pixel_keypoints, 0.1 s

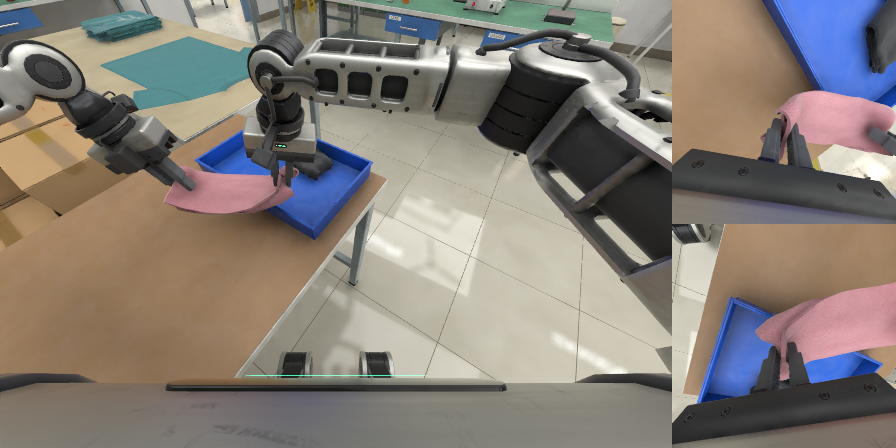R -109 -90 455, -18 51 84, -98 -2 -20, 12. L -302 -77 445, 30 53 79, 95 -25 -19, 11. Base. Head 0 55. Camera 1247, 0 -57 -82

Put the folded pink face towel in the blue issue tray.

R450347524458426515446422526 L310337586368410574360413576 B500500500
